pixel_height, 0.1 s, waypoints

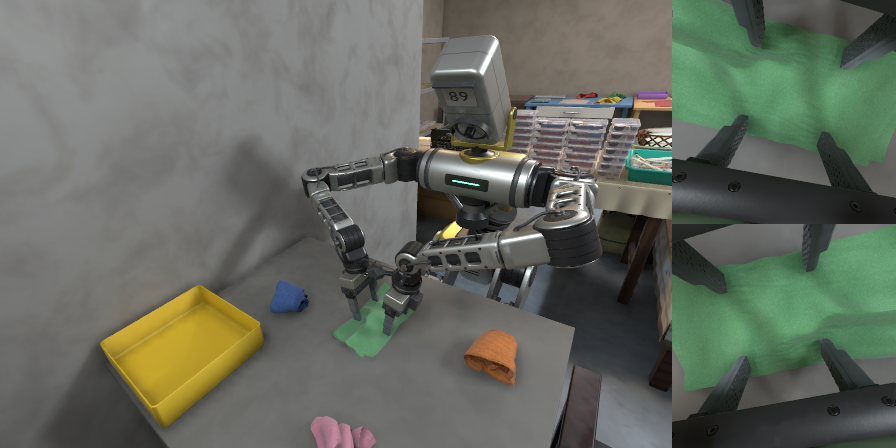R 32 620 701, 14 98 -11, -62 0 -78, 80. L 105 620 644, -15 98 12, 62 0 78, 80. Base. Camera 637, -4 45 89, 100 8 0

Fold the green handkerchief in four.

R365306013500500499500 L395319014 B500500500
